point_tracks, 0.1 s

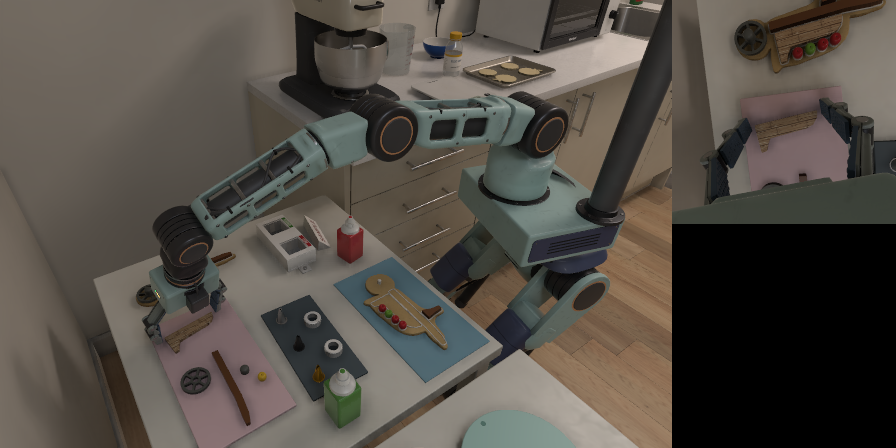R -284 182 893, -23 59 78, 75 -40 52, 109. Base. Camera 703, -1 -80 -60
0: (184.6, 288.4, 0.800)
1: (153.8, 336.4, 0.859)
2: (216.0, 302.1, 0.927)
base: (0.000, 0.000, 0.000)

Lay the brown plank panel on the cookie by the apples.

0: (184.4, 288.5, 0.799)
1: (158.6, 333.5, 0.864)
2: (211.8, 304.6, 0.921)
